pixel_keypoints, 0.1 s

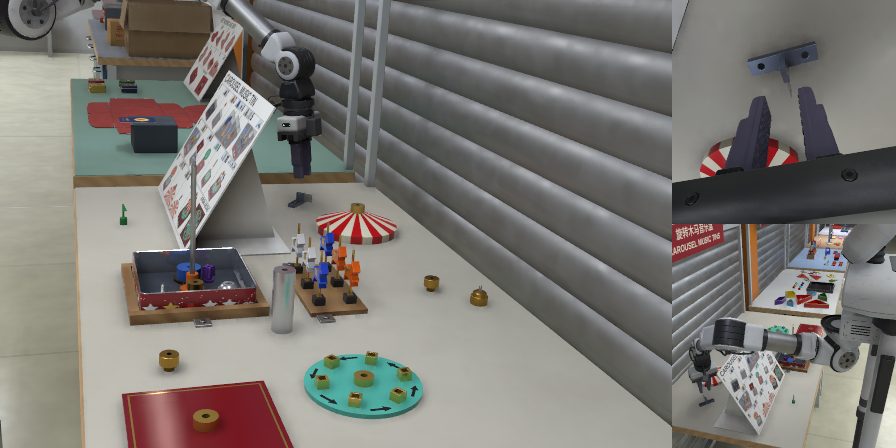R -72 -112 1706, 5 97 26, 42 -25 87, 24. Base. Camera 509, 7 -95 -31

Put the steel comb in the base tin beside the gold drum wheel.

R462337500461424500470418500 B500500500
